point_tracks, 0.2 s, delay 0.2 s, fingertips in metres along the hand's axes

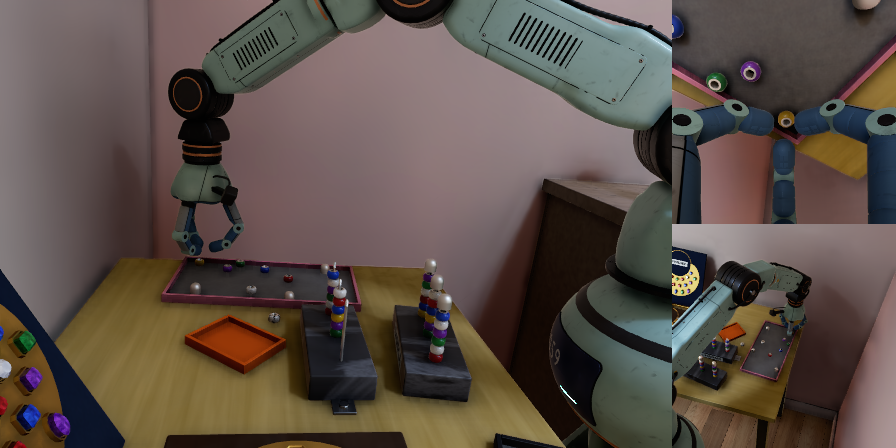R -220 45 811, -7 95 29, -98 -2 -18, 19, tips 0 -17 133, 15 9 133, -15 9 133. Base. Camera 1150, 9 -95 -29
0: (201.5, 178.7, 0.777)
1: (213.9, 250.1, 0.815)
2: (189.6, 249.9, 0.808)
3 thumb: (0.000, -0.017, 0.133)
4 index: (0.015, 0.009, 0.133)
5 middle: (-0.015, 0.009, 0.133)
base: (0.000, 0.000, 0.000)

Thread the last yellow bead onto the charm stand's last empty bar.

0: (200.9, 179.8, 0.779)
1: (212.9, 251.0, 0.818)
2: (188.6, 250.6, 0.811)
